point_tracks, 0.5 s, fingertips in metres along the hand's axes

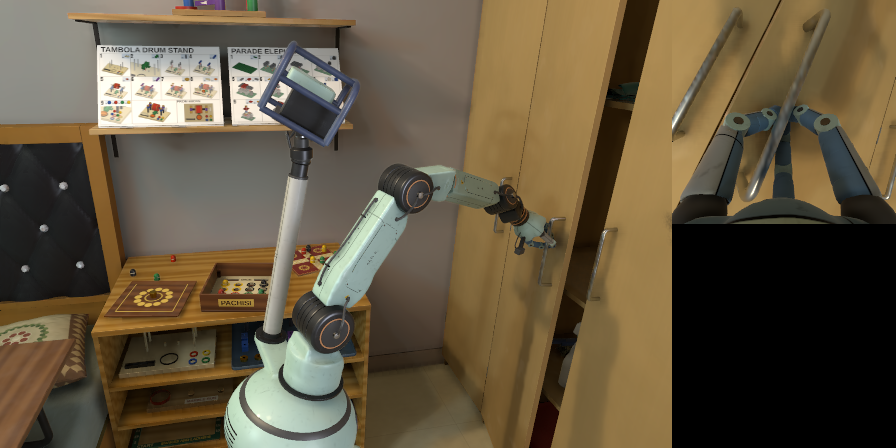R 647 58 1390, 76 50 42, -26 -37 89, 0, tips 0 -9 146, 6 3 146, -5 2 146. Base. Camera 858, 1 -93 -36
0: (525.5, 222.3, 1.340)
1: (550.8, 243.6, 1.382)
2: (546.3, 240.9, 1.399)
3 thumb: (0.000, -0.009, 0.146)
4 index: (0.006, 0.003, 0.146)
5 middle: (-0.005, 0.002, 0.146)
base: (0.000, 0.000, 0.000)

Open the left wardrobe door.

0: (479.1, 215.7, 1.385)
1: (507.7, 239.7, 1.405)
2: (503.7, 235.9, 1.433)
3 thumb: (0.000, 0.006, 0.137)
4 index: (-0.013, -0.007, 0.132)
5 middle: (0.015, -0.008, 0.131)
